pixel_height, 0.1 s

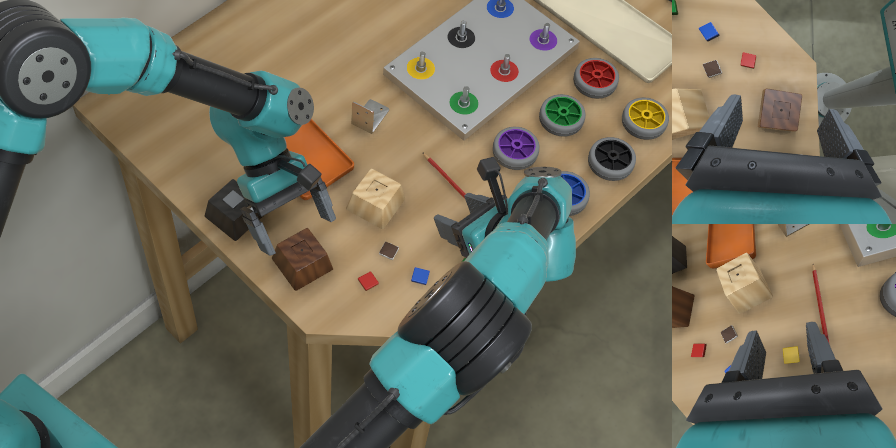R 202 1407 860, -51 59 63, 78 1 63, 52. L -44 1375 819, 37 75 -56, -83 0 -55, 94. Camera 1461, 1 86 52, 100 -1 0

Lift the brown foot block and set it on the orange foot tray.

R459218050500500500489 L295230078500500500492
